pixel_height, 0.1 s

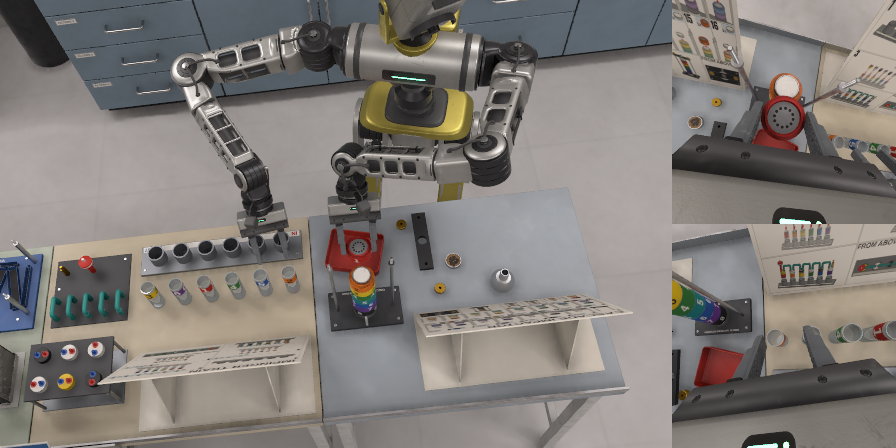R -269 1455 717, 13 82 -56, -98 0 -22, 52. L -62 1380 694, 5 82 -57, -100 0 -8, 57. Base. Camera 1625, -7 88 48, 100 8 0

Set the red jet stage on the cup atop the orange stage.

R272255169 L358256244501500500490 B500500500
